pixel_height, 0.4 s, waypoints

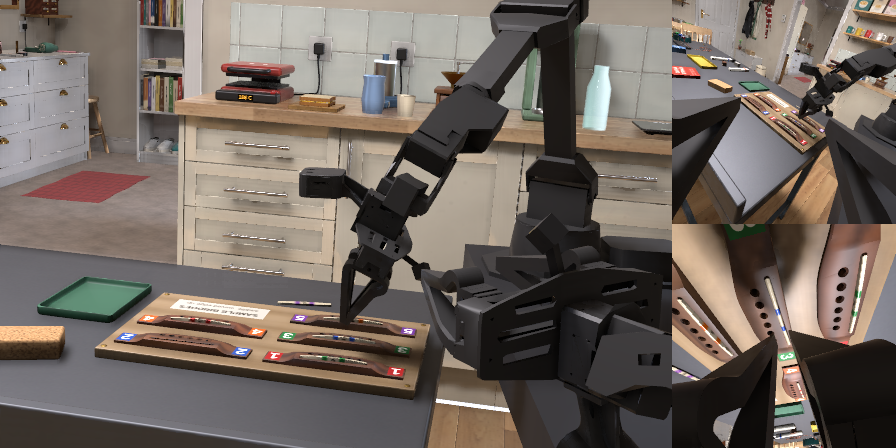R 30 326 912, -38 92 6, -14 1 -99, 11. L 105 177 578, -50 4 86, 86 -4 50, 66. Camera 382, 1 24 97, 100 -6 0

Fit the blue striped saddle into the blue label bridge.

R344327036500501500500 L470277205500500500500
